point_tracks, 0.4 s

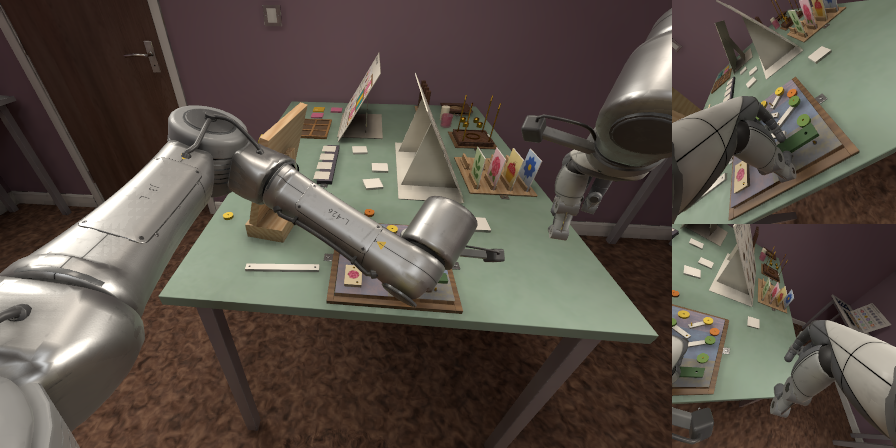R 321 -2 468, 1 79 61, 55 -51 66, 24, tips 15 23 122, 17 79 124, 6 47 80, -11 43 71. L 163 106 634, 0 79 61, -8 61 -79, 7, tips 17 -35 122, 18 -69 123, 7 -48 69, -11 -46 62. Base. Head 23 37. Camera 526, 0 -79 -61
0: (592.9, 144.7, 0.396)
1: (551.8, 229.6, 0.454)
2: (554.5, 214.3, 0.483)
3: (0.015, 0.023, 0.122)
4: (0.017, 0.079, 0.124)
5: (0.006, 0.047, 0.080)
6: (-0.011, 0.043, 0.071)
10: (427.6, 229.2, 0.561)
11: (417.8, 281.4, 0.623)
12: (416.1, 271.2, 0.645)
13: (0.017, -0.035, 0.122)
14: (0.018, -0.069, 0.123)
15: (0.007, -0.048, 0.069)
16: (-0.011, -0.046, 0.062)
base: (0.000, 0.000, 0.000)
head: (0.397, 0.649)

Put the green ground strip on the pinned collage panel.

0: (592.7, 144.7, 0.396)
1: (551.7, 229.6, 0.454)
2: (554.4, 214.3, 0.483)
4: (0.017, 0.078, 0.124)
5: (0.006, 0.047, 0.079)
6: (-0.011, 0.043, 0.070)
10: (425.7, 233.0, 0.567)
11: (416.2, 282.6, 0.633)
12: (415.1, 275.1, 0.649)
13: (0.017, -0.039, 0.121)
14: (0.019, -0.064, 0.122)
16: (-0.011, -0.045, 0.062)
head: (0.396, 0.650)
